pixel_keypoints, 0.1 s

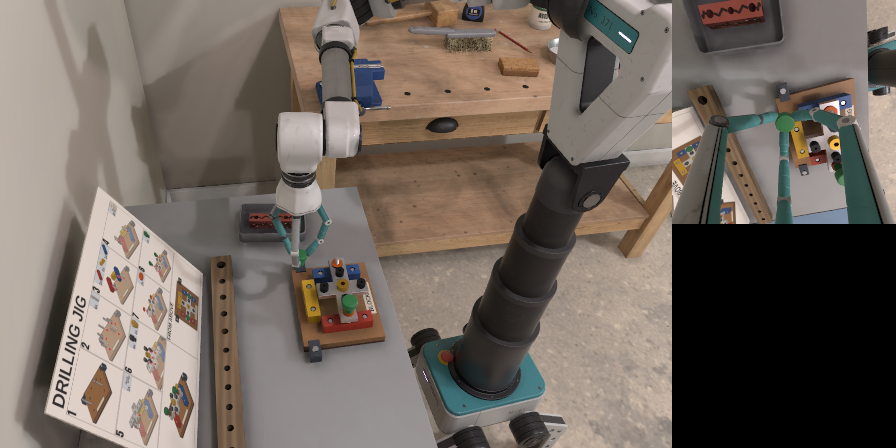R -75 61 1122, -5 70 71, 83 43 -36, 24, tips 0 -17 199, 17 10 199, -16 10 199. Camera 944, 5 -70 -72

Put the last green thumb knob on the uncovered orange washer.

R472472492464537485479537500t500511496i486492495m514491495
